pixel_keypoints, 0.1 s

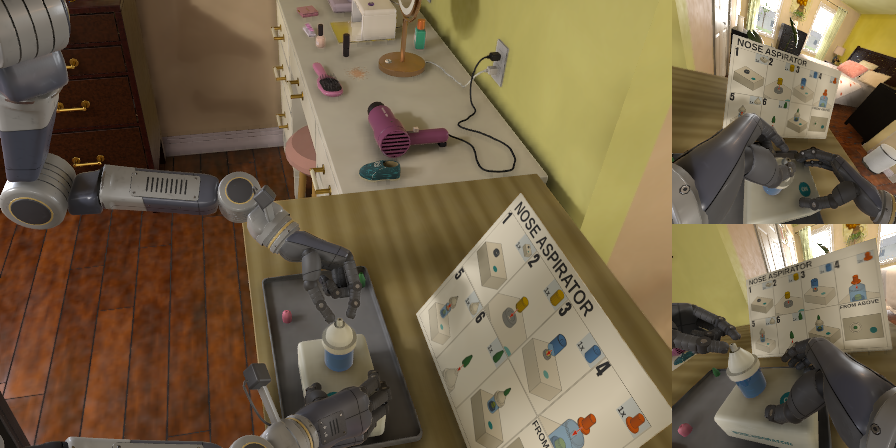R 13 239 923, 6 -9 99, 98 -18 -8, 71, tips 15 4 124, 21 90 125, 4 89 125, -12 91 122, -21 82 109. L 5 131 925, 22 94 -25, -96 16 -21, 7, tips 15 -31 124, 15 -63 125, 6 -44 74, -10 -40 65, -22 -40 59. Base. Camera 861, 1 -77 -64

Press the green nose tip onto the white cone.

R502787505475745504538732505t500501500i500500500m500500500r499499500l495494501 L486498510495613516514607518t500502500i500498500m500500500r500500501l501501501 B500500500
